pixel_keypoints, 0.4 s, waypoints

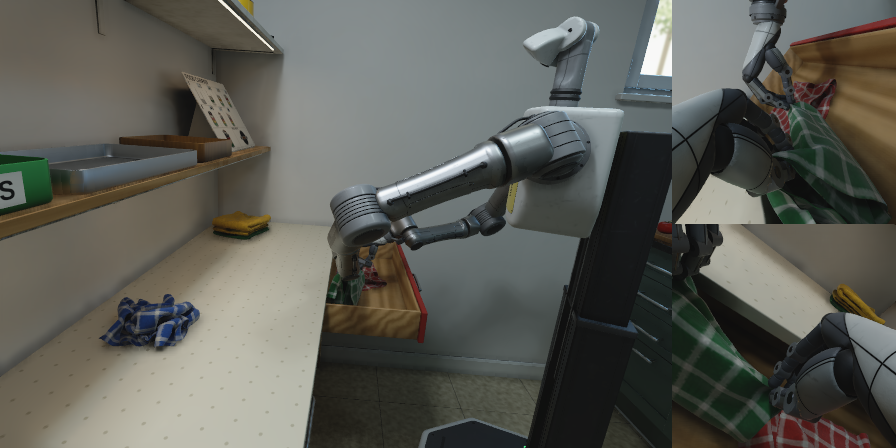R 92 160 1442, -30 92 26, -95 -32 4, 0, tips 18 44 134, 25 59 135, 6 56 135, -11 52 132. L 33 179 1270, -18 82 54, -31 47 -83, 0, tips 18 -48 132, 25 -62 133, 6 -59 137, -11 -60 132. Base. Camera 1313, 7 -96 -26

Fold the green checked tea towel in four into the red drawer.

R537521503529564503524562502t501509497i498493497m500497498r500501500 L521540502t502493497i498508497m500506497r500500500 B500500500
